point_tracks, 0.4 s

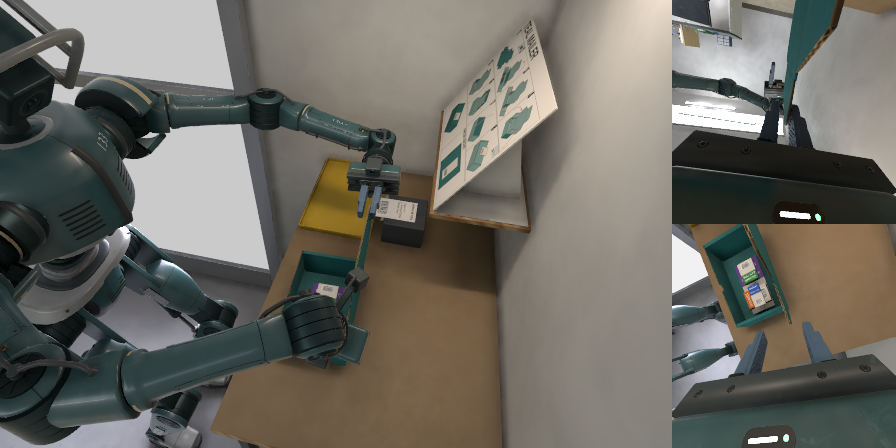R -1 188 659, 12 34 93, 93 29 -22, 50. L 63 -26 817, -21 77 -61, 97 11 -20, 14. Base. Camera 1637, 0 -70 -72
0: (323.9, 331.7, 0.547)
1: (314.5, 330.3, 0.667)
2: (354.5, 345.5, 0.651)
10: (374.8, 169.8, 0.890)
11: (374.1, 211.2, 0.813)
12: (357.7, 209.4, 0.820)
base: (0.000, 0.000, 0.000)

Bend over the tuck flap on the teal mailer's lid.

0: (323.8, 331.5, 0.547)
1: (314.5, 330.2, 0.667)
2: (354.5, 345.3, 0.651)
10: (361.9, 173.0, 0.901)
11: (360.1, 211.1, 0.819)
12: (349.3, 214.6, 0.833)
